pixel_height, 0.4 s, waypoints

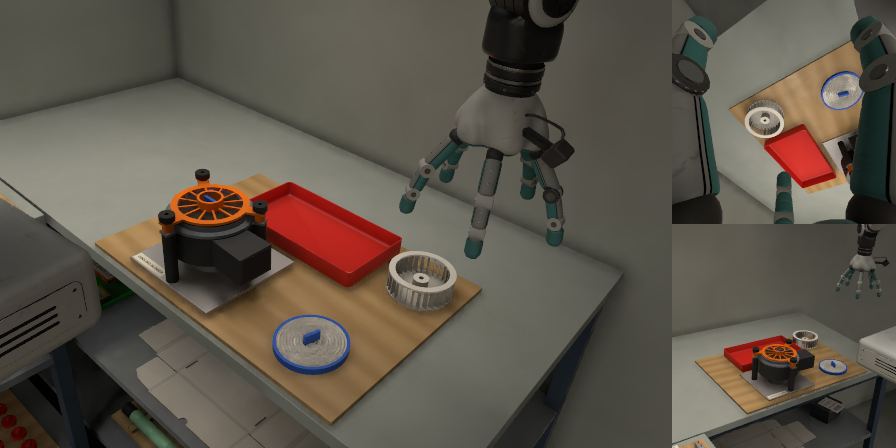R 201 353 614, 0 100 0, -82 0 58, 158, tips 0 -89 147, 85 -28 147, 53 72 147, -53 72 147, -85 -28 147. Base. Camera 652, 4 53 84, 100 -7 0

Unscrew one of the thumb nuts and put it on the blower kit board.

R463183321500519500477t500515500i486505500m491488500r509488500l514505500
